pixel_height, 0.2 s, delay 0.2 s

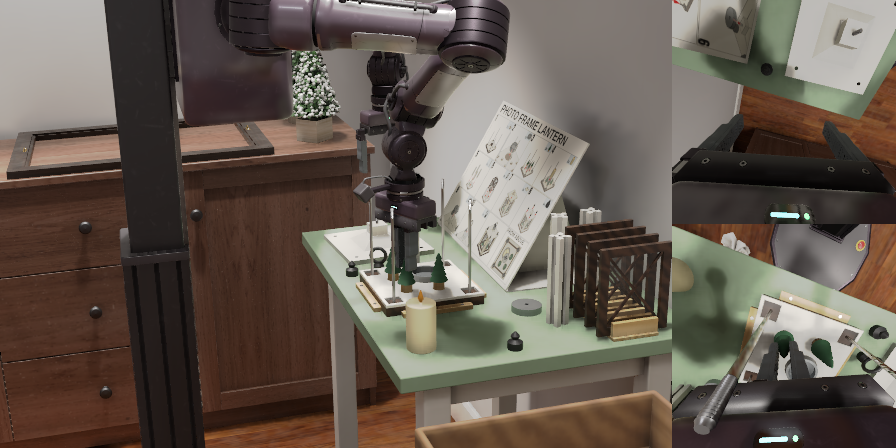R 100 605 1623, 0 100 0, -61 0 79, 14. L 93 546 2089, 0 100 0, -90 0 -43, 110. Base. Camera 682, -1 31 95, 100 4 0

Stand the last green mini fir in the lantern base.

R405261076500500500517 L387162135 B500500500
